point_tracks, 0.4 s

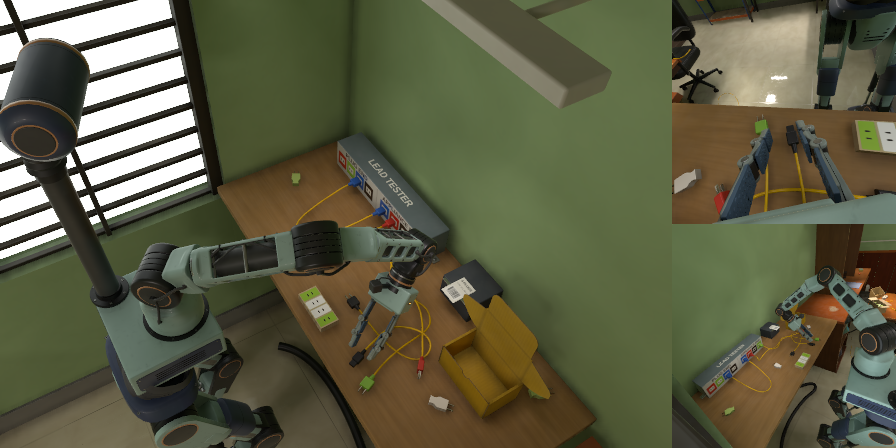R 71 296 1465, -43 87 24, -77 -49 41, 44. Base. Camera 1378, 1 -64 -76
0: (386.3, 302.9, 1.437)
1: (374.3, 351.5, 1.452)
2: (353.8, 336.5, 1.478)
base: (0.000, 0.000, 0.000)

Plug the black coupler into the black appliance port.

0: (383.5, 304.2, 1.456)
1: (371.3, 352.1, 1.472)
2: (351.2, 337.1, 1.497)
